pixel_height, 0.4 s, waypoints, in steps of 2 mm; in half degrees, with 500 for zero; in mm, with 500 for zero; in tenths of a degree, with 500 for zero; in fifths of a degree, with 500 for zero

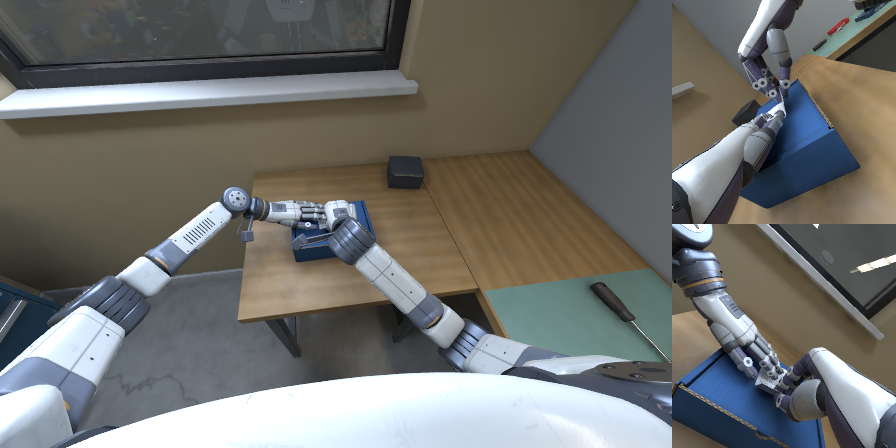R -9 536 413, -5 95 31, -14 -31 94, 0, tips 15 40 124, 20 51 126, 4 53 126, -13 50 121, -27 49 109. L -111 610 447, 28 96 7, -93 29 -25, 31, tips 55 -104 74, 27 -144 96, 5 -156 99, -17 -146 96, -39 -121 88. Base. Head -7 52. Camera 1503, 0 79 62, 100 0 0

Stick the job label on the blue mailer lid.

R332226481496500500500t502510496i500490496m500496498r500499500l500501500 L300232443499500501499i500500500m499504505r500502502l500498497 B500500500
